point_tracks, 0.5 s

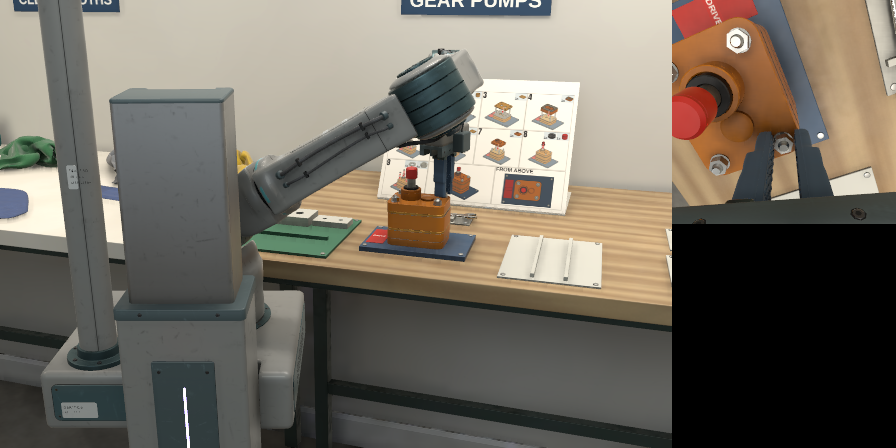R 204 -66 1465, 1 95 30, 57 -26 78, 16. Camera 492, -1 -95 -31
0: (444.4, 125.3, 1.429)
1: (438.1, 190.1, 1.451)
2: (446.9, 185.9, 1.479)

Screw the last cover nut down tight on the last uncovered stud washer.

0: (444.4, 124.8, 1.429)
1: (437.5, 187.2, 1.468)
2: (448.1, 187.7, 1.463)
